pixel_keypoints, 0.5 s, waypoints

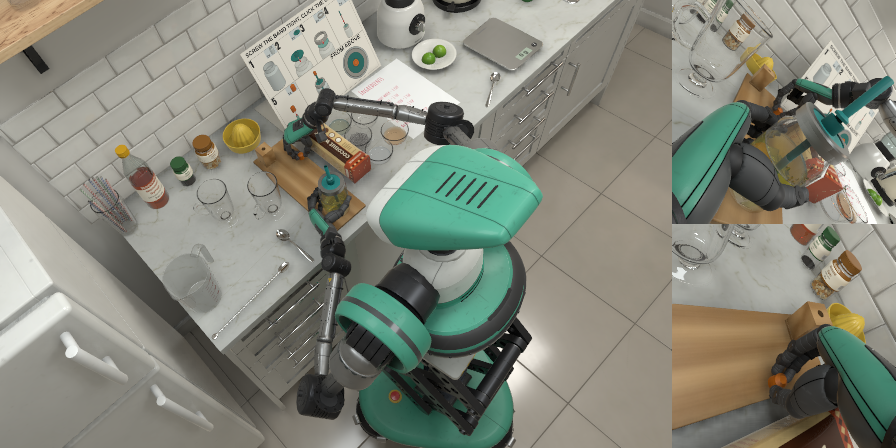R -109 -216 1649, 12 50 86, -99 11 8, 10, tips 15 34 124, 24 59 125, 6 58 125, -10 41 58, -21 40 52. L -6 -82 1501, 45 -75 48, 89 32 -32, 72, tips 16 -4 124, 21 -91 126, 4 -92 125, -13 -93 122, -27 -90 109. Base. Camera 2229, -12 -50 -85

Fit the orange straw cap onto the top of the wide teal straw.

R458341435469382439462381440t501515495i498492498m500493497r500500500l500501499 L477504500509462501485450498t499460493i499518500m500510499r501506500l501505501 B500500500
